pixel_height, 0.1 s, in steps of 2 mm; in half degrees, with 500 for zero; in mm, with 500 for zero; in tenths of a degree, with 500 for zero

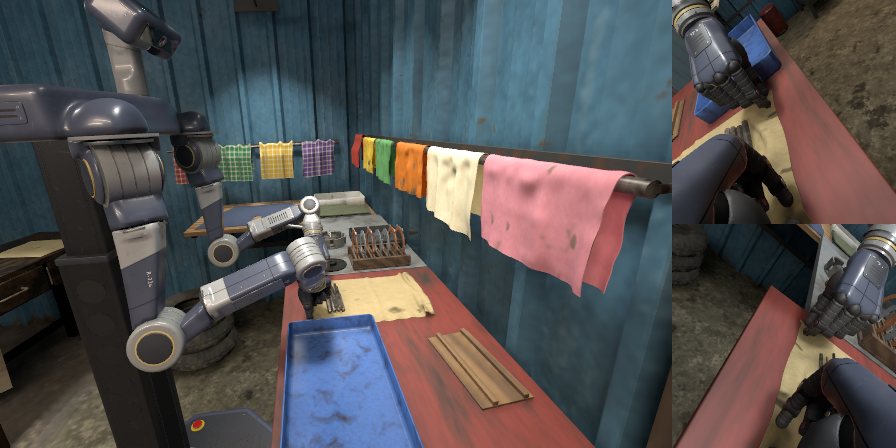R -87 456 720, 1 100 3, 0 -3 100, 9, tips 15 29 123, 16 62 123, 6 43 73, -10 40 65, -21 39 58. L -94 457 903, 1 100 -3, -15 3 99, 4, tips 16 -32 122, 17 -59 122, 6 -43 72, -10 -40 64, -21 -39 58. Base. Camera 1290, -1 29 96, 100 5 0

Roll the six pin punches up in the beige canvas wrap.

R310313416501500500505t501497502i499503501m500501501r500500502l500500502 L312281416499500500496t502478492i504520492m500500497r500500497l501500497 B500500500
